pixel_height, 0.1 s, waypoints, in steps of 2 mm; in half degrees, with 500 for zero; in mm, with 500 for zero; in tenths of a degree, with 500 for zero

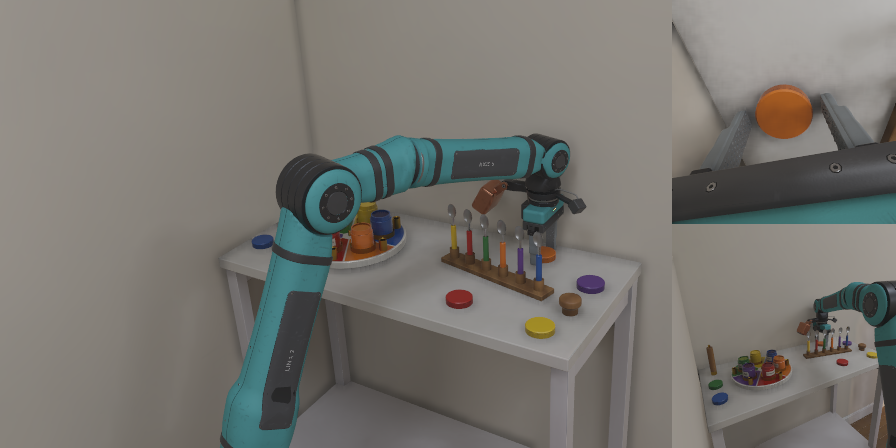R 371 815 1506, 0 100 0, -60 0 -80, 73. Base. Camera 1690, -5 42 91, 99 11 0

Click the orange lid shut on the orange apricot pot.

R542251437500500500469
